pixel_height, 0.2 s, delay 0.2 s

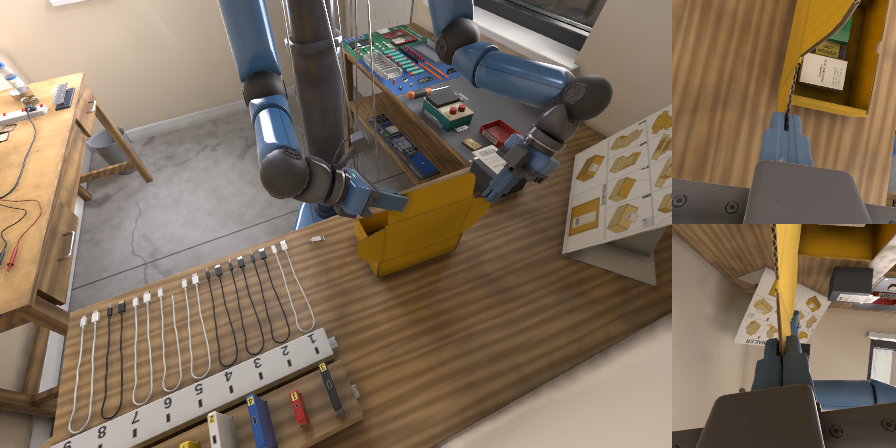R 88 432 390, 84 51 16, -34 28 90, 6. L 305 502 460, -47 86 -18, -38 -1 93, 2. Base. Camera 688, -5 78 62, 100 6 0

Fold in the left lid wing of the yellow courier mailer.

R391198242445500478498 L491194187500500500498 B500500500
